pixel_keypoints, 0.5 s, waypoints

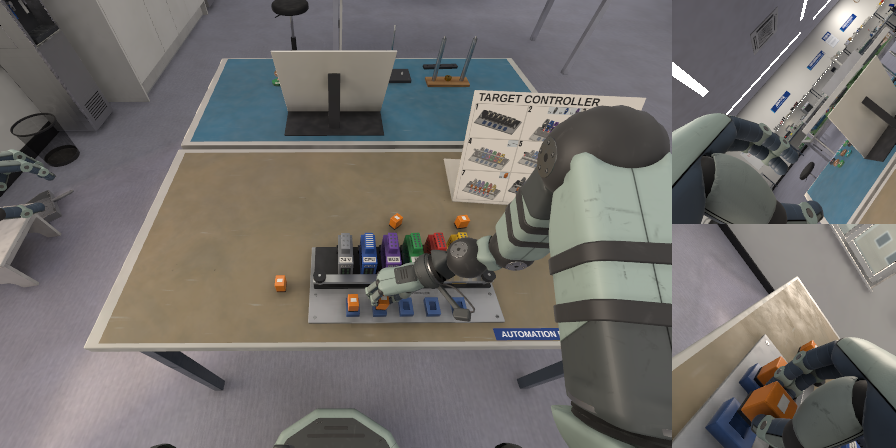R 99 161 640, -19 57 80, -98 -9 -17, 17, tips 13 25 104, 20 54 105, 5 54 105, -8 36 47. L -420 -47 426, 22 -2 98, -27 96 8, 34, tips 13 -16 104, 20 -63 105, 5 -63 105, -8 -34 55. Base. Head 0 53. Camera 1494, 0 -61 -80

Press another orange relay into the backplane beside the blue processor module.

R567573502552612499541611503t501515496i499492497m500492496r500499501 L105435504202480503210419502t501500499i501500500m500500500r500500500 B501500500
